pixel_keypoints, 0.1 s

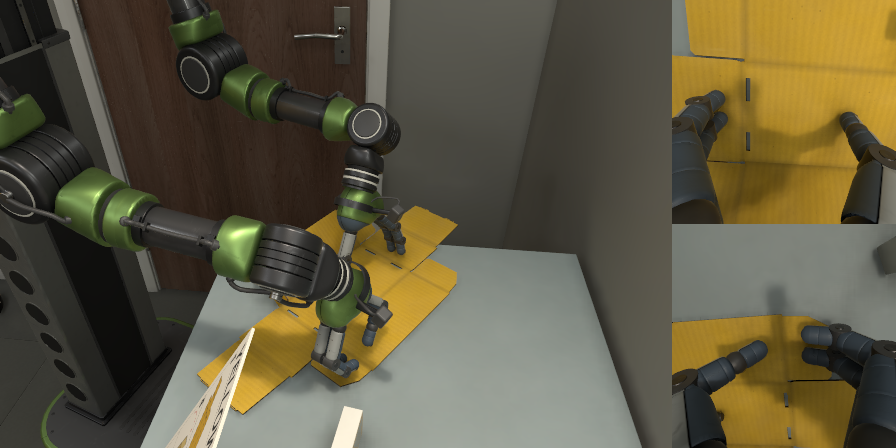R 34 193 798, 21 83 52, -65 51 -56, 30, tips 0 -24 130, 12 23 130, -12 23 131. L 65 71 955, 22 86 46, -67 48 -56, 115, tips 0 67 146, 12 -65 147, -12 -66 147. Base. Camera 1476, -1 -80 -61

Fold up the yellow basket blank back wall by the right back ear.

R501590482530667485507703482t500500500i500501501m500501500 L519484515509596524554543510t500486503i500500500m500520504 B500500500
